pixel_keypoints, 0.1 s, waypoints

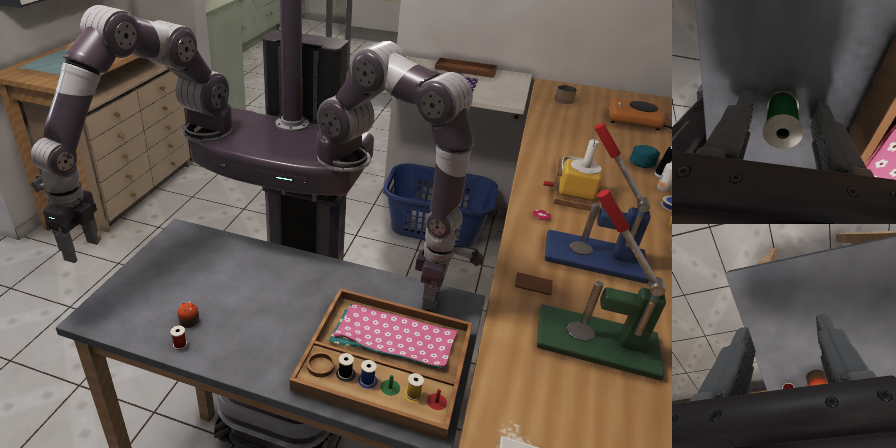R -558 51 1237, -2 82 57, 35 -53 77, 60. L 231 175 1372, -4 82 57, -35 52 -78, 55. Base. Camera 1783, 3 -82 -57

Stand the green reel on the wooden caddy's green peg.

R233464500233549500258518500 L600548500590620500596592500 B500500500
